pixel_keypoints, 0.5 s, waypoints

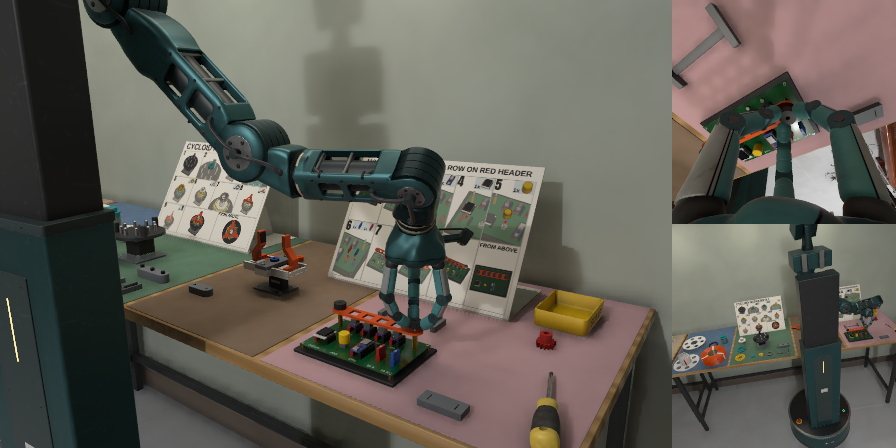R 122 145 844, 2 97 24, -13 24 -96, 16, tips 0 -13 152, 18 10 153, -13 8 152. Base. Camera 414, -2 -97 -24

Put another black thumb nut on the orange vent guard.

R578531501576636492576644510t500512494i480490489m518492490
